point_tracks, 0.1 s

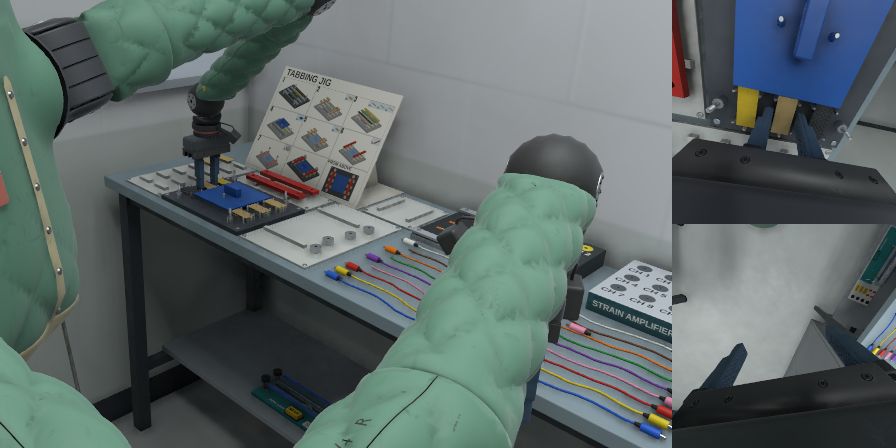R 186 153 758, -6 92 39, 19 -38 91, 110. L -321 -105 1846, -5 92 39, -69 25 -68, 31. Base. Camera 1500, 5 -92 -39
0: (535.7, 267.6, 0.711)
1: (519.0, 411.1, 0.699)
2: (514.7, 339.6, 0.817)
10: (205.6, 134.1, 1.799)
11: (197.8, 182.8, 1.829)
12: (214.5, 178.5, 1.864)
base: (0.000, 0.000, 0.000)

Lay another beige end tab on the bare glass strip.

0: (535.6, 267.3, 0.711)
1: (518.9, 410.9, 0.699)
2: (514.7, 339.3, 0.817)
10: (205.6, 133.7, 1.800)
11: (196.6, 182.8, 1.826)
12: (215.7, 177.8, 1.867)
